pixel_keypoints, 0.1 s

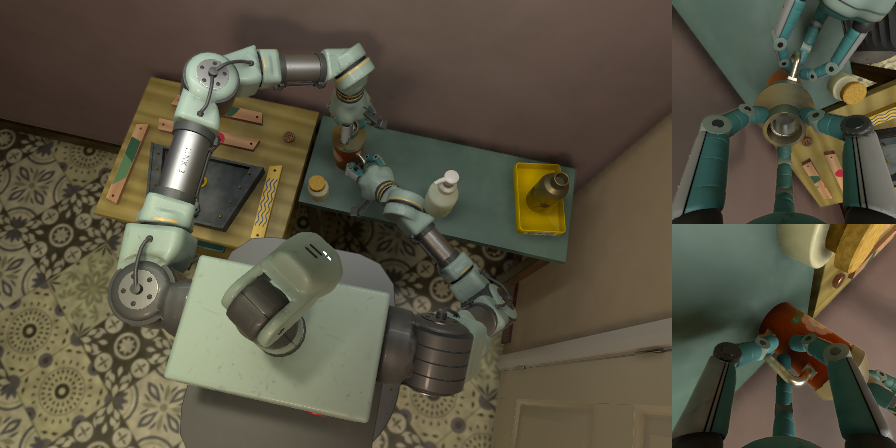R 59 -146 1286, -38 -47 80, -24 -78 -58, 16, tips 0 -16 147, 13 8 147, -14 8 147. L 32 -231 1208, 2 32 95, -19 93 -31, 39, tips 0 28 145, 24 -13 145, -24 -13 145. Base. Camera 1238, -1 -31 -95

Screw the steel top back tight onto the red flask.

R543443500523424502520403499t500500500i500500500m500500500 L513316503510374502514338503t500502500i501499500m498499500 B500500500
